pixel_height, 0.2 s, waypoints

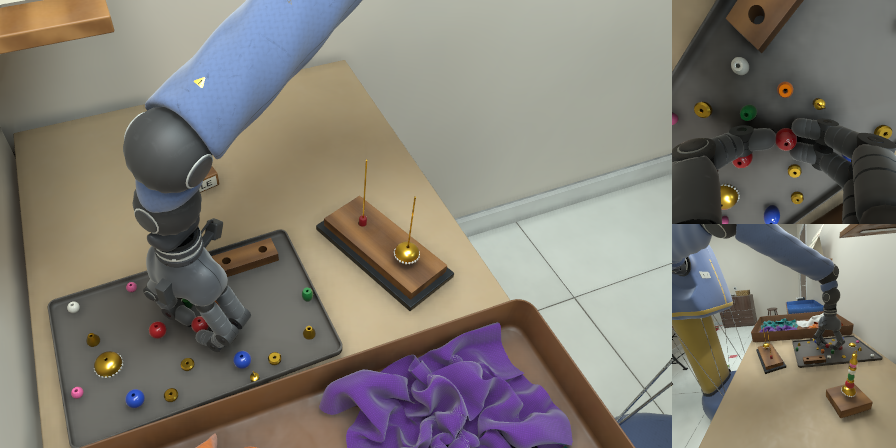R -192 806 512, -1 100 0, 89 1 -46, 16, tips 0 -20 158, 15 18 160, -15 18 160. Base. Camera 820, 1 75 66, 100 -1 0

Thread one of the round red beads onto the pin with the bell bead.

R203317038500500500497t500501499i500499500m500499500 B500500500
